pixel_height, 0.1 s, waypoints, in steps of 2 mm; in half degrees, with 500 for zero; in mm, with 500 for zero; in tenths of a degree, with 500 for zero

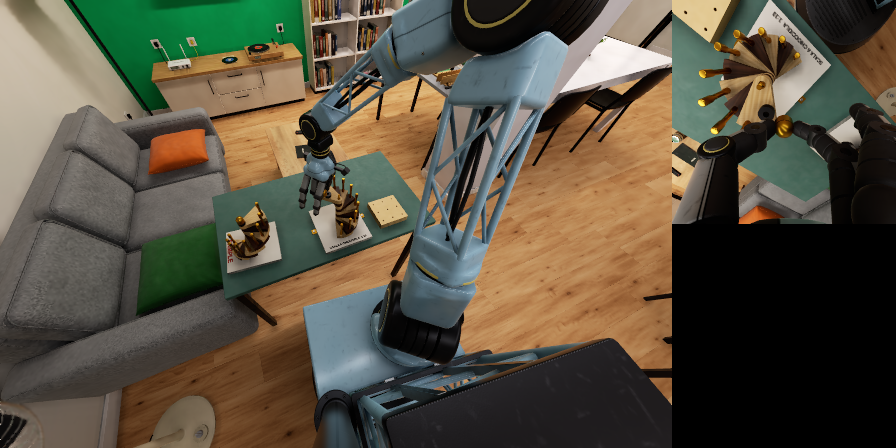R -50 638 584, 0 100 1, -51 1 -86, 19, tips 0 -22 175, 30 94 176, 0 20 177, -30 95 176. Base. Camera 1638, 0 83 56, 100 0 0

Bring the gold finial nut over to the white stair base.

R337188500499448500486t500523490i500500500m500464481r500500500 B499500500
